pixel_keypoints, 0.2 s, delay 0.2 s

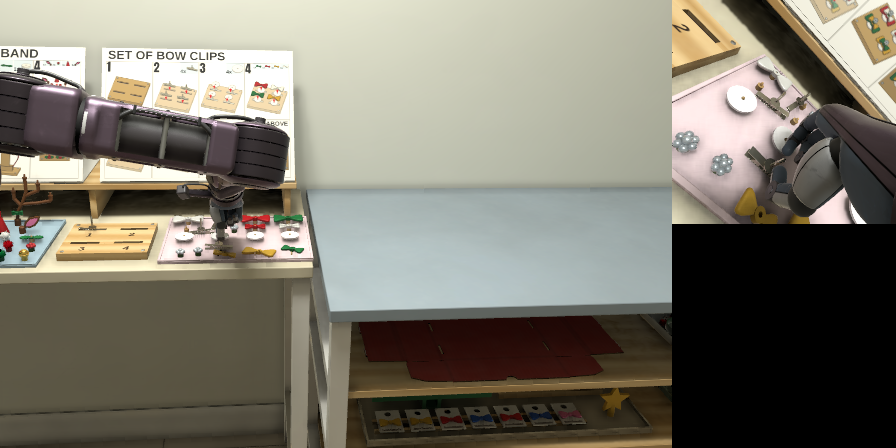R -231 28 1350, -4 93 37, -18 -37 91, 5, tips 14 26 90, 15 52 91, 5 36 62, -8 34 55, -17 33 50. Base. Camera 578, 3 -92 -38

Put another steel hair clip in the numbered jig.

R382441502384530503384523503t500500500i500500500m500500500l500500500 B500500500
